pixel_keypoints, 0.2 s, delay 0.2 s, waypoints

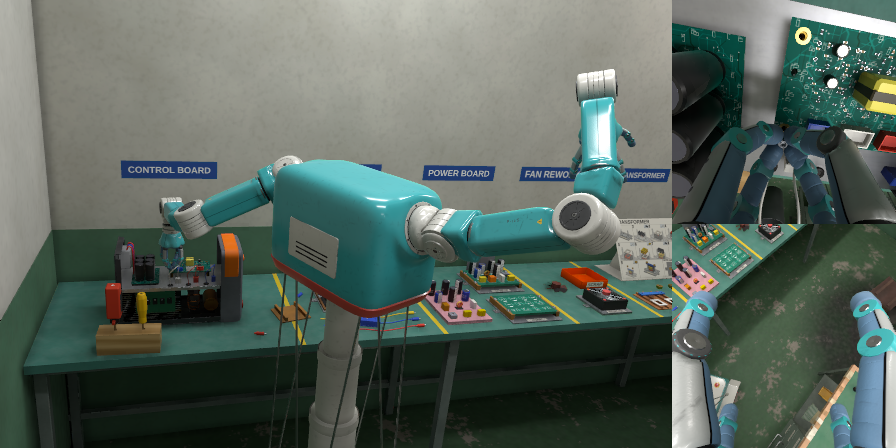R 603 -148 1269, 39 57 72, 30 66 -69, 126, tips 0 -73 123, 72 0 123, 0 72 123, -72 0 123. L -578 146 1973, -8 95 31, 33 -27 90, 6, tips 0 9 123, 10 0 123, 0 -11 123, -10 0 123. Base. Camera 1011, 8 -94 -32

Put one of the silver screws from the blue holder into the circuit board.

R760346500744375500784431500m500500500 L336514502337560499335563504t500499500i499500500m499501500r502500499 B500500500
